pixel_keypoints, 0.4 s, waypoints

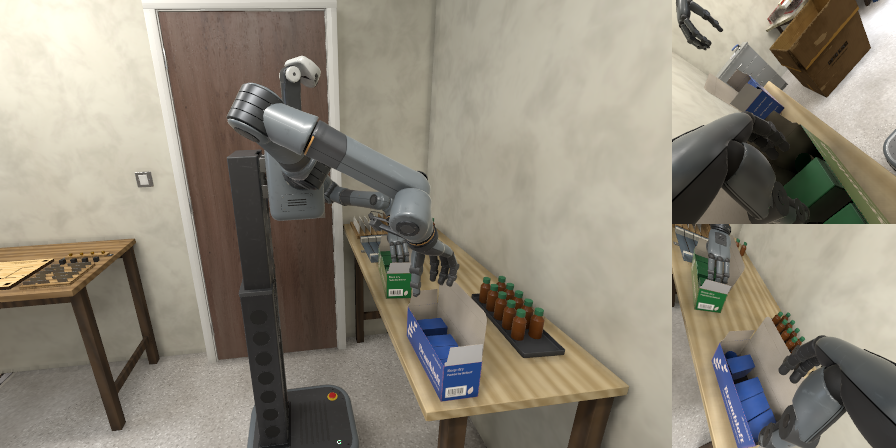R 211 137 793, 2 95 32, 73 -23 64, 66, tips 17 5 124, 27 88 125, 6 88 125, -16 88 121. L 230 135 1315, 15 94 30, 3 -31 95, 66, tips 17 -5 124, 27 -87 125, 6 -87 124, -16 -87 121. Base. Camera 1535, -3 -95 -32

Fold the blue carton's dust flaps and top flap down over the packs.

R593514500578597497601576502t500500500i500500500m500500500r500500500 L556494494557534489560545496t500495500i500504500m500504500r500503500 B500500500
